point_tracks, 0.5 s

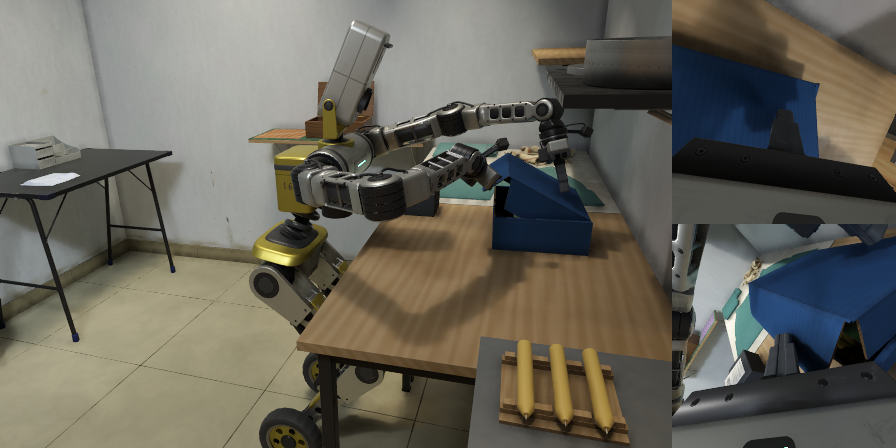R 407 -128 1380, 53 12 84, 59 66 -46, 0. L 596 -95 1350, 19 98 -3, -29 2 -96, 0. Base. Camera 1307, -4 -94 -34
0: (473.9, 165.6, 1.279)
1: (484.9, 172.8, 1.385)
2: (490.3, 177.5, 1.376)
10: (554.2, 141.9, 1.354)
11: (564.0, 186.6, 1.341)
12: (563.0, 186.9, 1.360)
base: (0.000, 0.000, 0.000)

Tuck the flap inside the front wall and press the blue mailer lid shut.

0: (474.1, 165.7, 1.280)
1: (485.0, 172.9, 1.385)
2: (490.5, 177.6, 1.376)
10: (553.3, 145.1, 1.357)
11: (563.2, 189.8, 1.344)
12: (562.2, 190.1, 1.363)
